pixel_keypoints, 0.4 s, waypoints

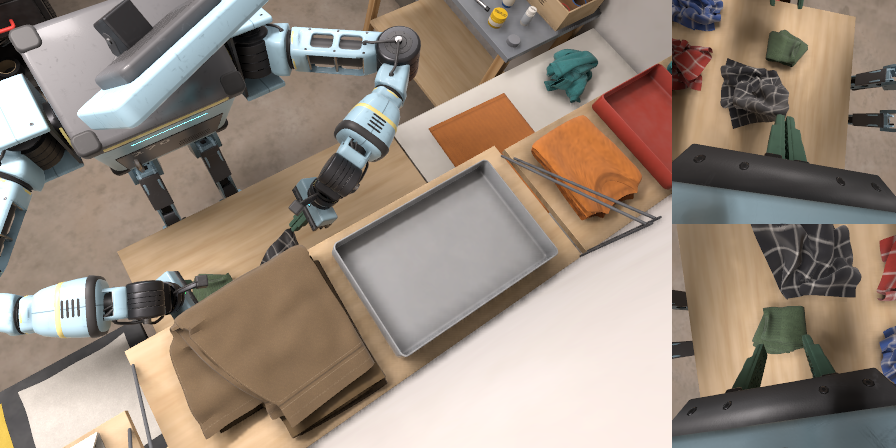R -326 172 1064, 22 11 97, 60 77 -22, 50. L -96 3 1058, -50 50 71, -45 -85 28, 1. Base. Camera 1988, 10 -35 -93

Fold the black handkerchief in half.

R311618476343589476356626475 L482439415449484407453493409 B500500500
